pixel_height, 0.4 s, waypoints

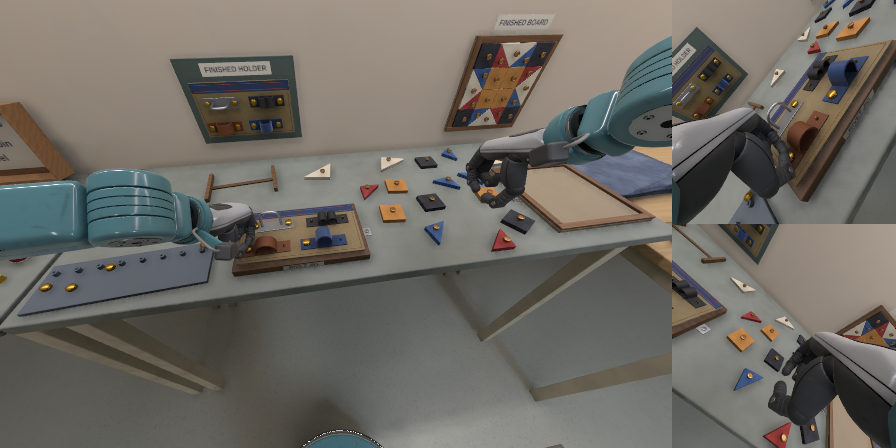R 253 250 309, 0 100 0, -15 0 99, 4, tips 18 33 107, 18 61 108, 6 44 74. L -176 350 274, 0 100 1, -16 1 -99, 0, tips 17 -41 105, 19 -50 106, 7 -45 63. Base. Head -9 46. Camera 382, 0 72 70, 100 0 0

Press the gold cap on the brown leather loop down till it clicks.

R478196132500500500499t500500500i500500500m500499500 L212247041499501501508t500512502i498486501m499501507 B500500500
